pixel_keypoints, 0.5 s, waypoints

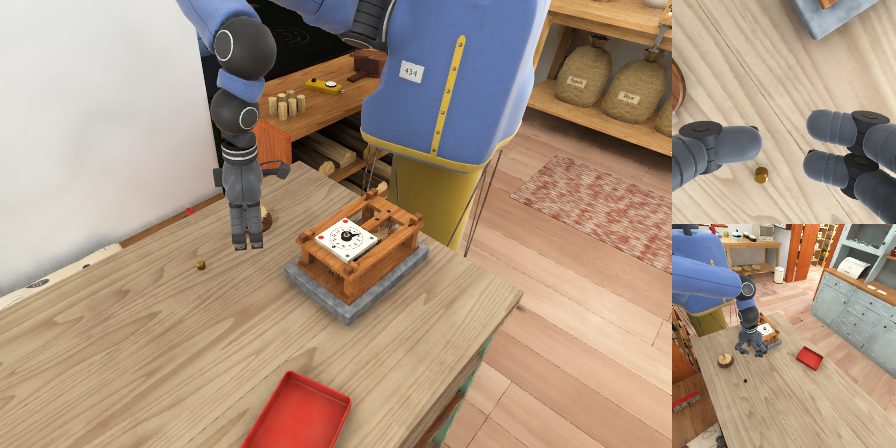R -173 19 857, -5 76 65, 17 65 -74, 27, tips 0 -26 158, 15 24 160, -15 24 160. Base. Camera 687, 4 -76 -65

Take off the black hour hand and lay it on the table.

R510407435504477441509499444t500500501i500500500m500500500 B500500500
